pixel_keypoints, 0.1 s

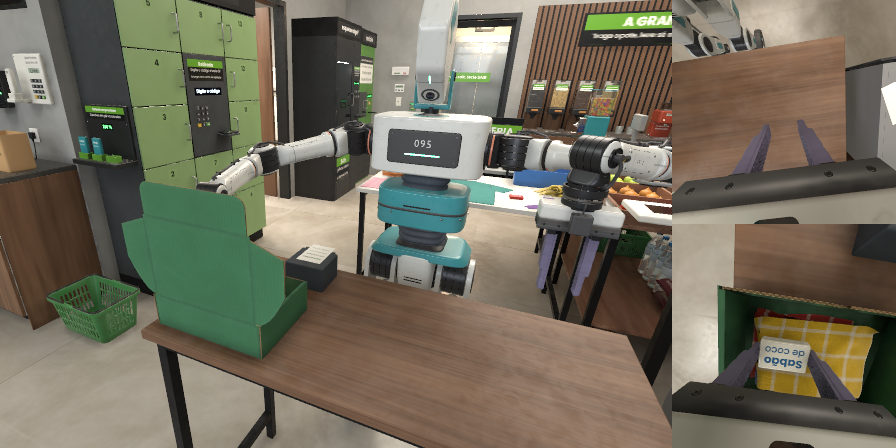R -302 177 931, -4 94 33, 92 17 -36, 85. L 443 120 722, -2 93 36, 92 16 -36, 50. Base. Camera 558, 2 -93 -36

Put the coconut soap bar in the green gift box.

R379538502368595500398608503 B500500500
